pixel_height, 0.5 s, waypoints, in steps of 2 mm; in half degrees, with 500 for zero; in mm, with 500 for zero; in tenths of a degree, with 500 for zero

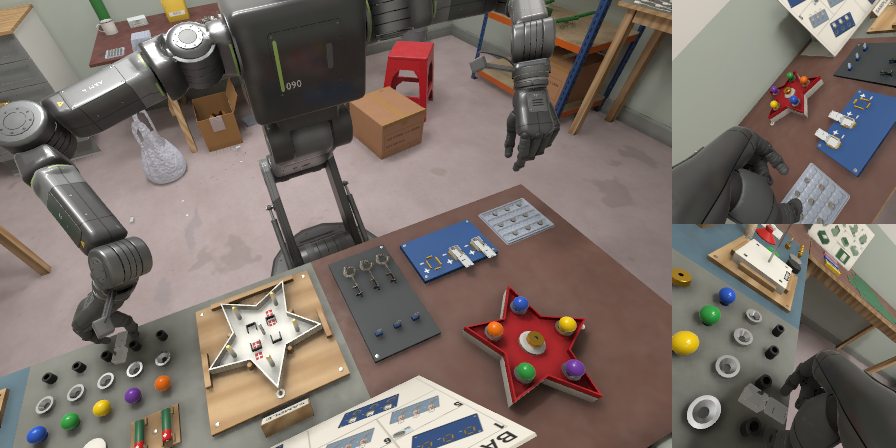R -485 618 293, 0 100 0, -98 0 -21, 24, tips 15 20 125, 15 74 125, 6 43 74, -10 40 66, -22 39 60. L 340 467 588, 0 100 0, -3 0 100, 17, tips 15 -24 124, 15 -70 126, 6 -43 74, -10 -40 66, -21 -39 60. Base. Camera 1420, -6 74 67, 100 8 0

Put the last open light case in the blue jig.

R119336400500500500491t500508500i500496500m500500500r500500500l501500499 L512158477500500500499t500501500i500500500m500500500r500500500l500500499 B500500500
